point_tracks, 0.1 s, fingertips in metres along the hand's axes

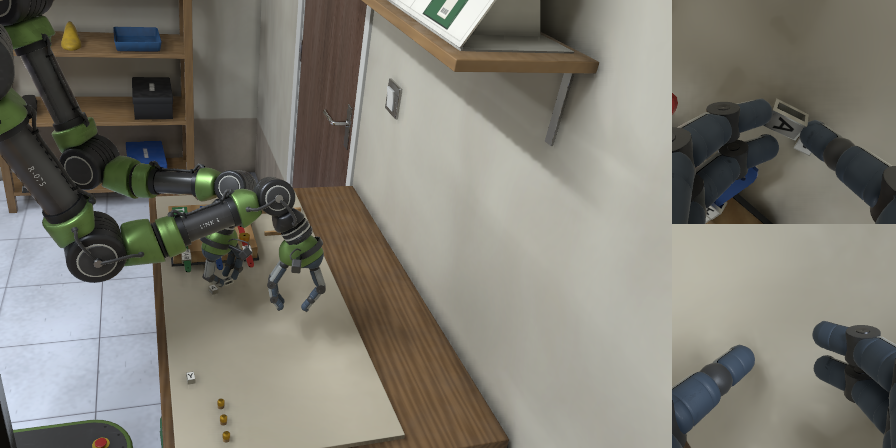R -89 164 1345, -16 93 33, -99 -15 -7, 35, tips 0 -27 146, 12 26 147, -12 25 147. L -257 122 1504, 1 73 68, -60 55 -58, 14, tips 0 19 145, 12 -16 147, -12 -10 145. Base. Camera 957, 10 -86 -51
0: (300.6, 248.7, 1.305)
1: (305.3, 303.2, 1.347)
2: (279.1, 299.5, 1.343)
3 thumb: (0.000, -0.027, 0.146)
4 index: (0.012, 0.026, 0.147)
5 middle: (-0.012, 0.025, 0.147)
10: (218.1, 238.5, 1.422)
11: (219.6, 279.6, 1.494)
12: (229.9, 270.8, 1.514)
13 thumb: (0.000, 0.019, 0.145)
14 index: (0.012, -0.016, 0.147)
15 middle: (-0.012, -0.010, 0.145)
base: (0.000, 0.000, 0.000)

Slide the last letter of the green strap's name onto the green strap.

0: (300.5, 248.4, 1.305)
1: (305.2, 303.0, 1.347)
2: (279.0, 299.3, 1.343)
5 middle: (-0.012, 0.026, 0.147)
10: (196.9, 236.9, 1.419)
11: (216.5, 273.5, 1.497)
12: (224.0, 268.9, 1.500)
13 thumb: (0.000, 0.016, 0.144)
14 index: (0.012, -0.010, 0.145)
